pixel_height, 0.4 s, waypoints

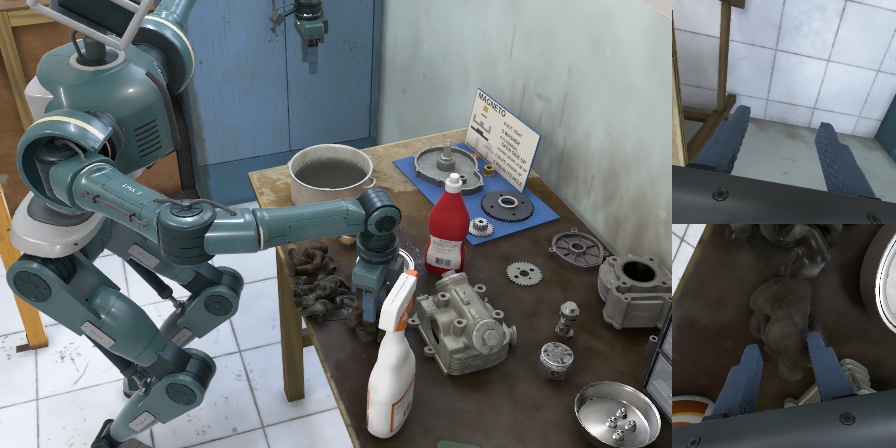R 71 939 977, 1 100 0, 39 0 92, 40. L -64 837 1733, 0 100 0, -28 0 96, 58. Base. Camera 1001, 0 61 79, 100 0 0

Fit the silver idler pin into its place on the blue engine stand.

R356271144 L308062164500470500474 B500500500
